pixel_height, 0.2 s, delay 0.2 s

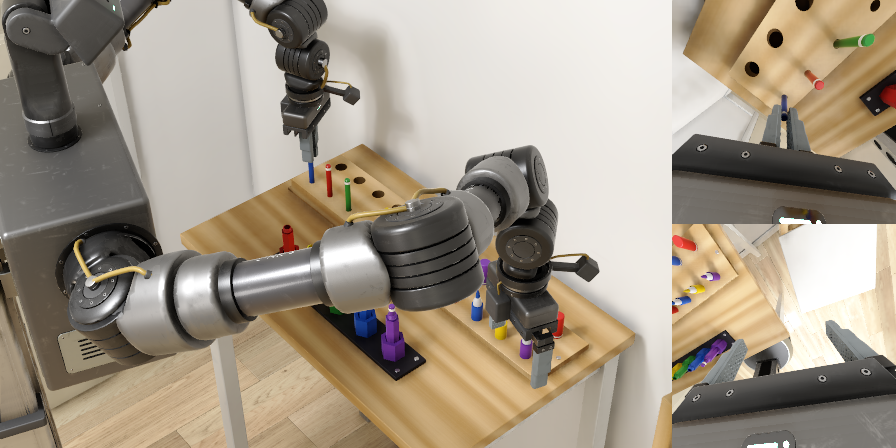R 195 1103 1062, 0 100 0, 35 0 -94, 110. L -105 1215 1687, 0 100 0, -38 0 -92, 9. Base. Camera 1316, -3 64 77, 100 5 0

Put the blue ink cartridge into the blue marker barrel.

R516348213 L309149107500500500497 B500500500
